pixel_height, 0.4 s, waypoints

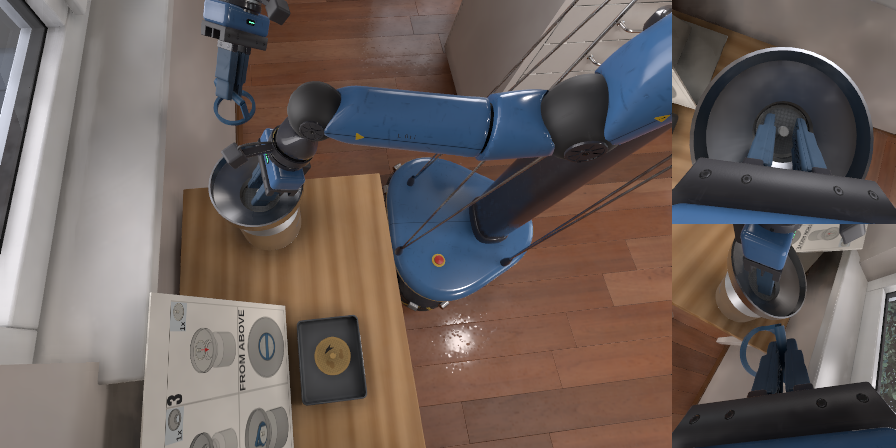R -159 493 411, -23 69 -68, -50 -68 -53, 10. L -116 593 276, -47 88 -12, -25 0 97, 24. Base. Camera 751, 3 94 34, 100 -4 0

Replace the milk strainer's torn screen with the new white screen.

R228090258500500500490 L258190163500500500508 B500500500
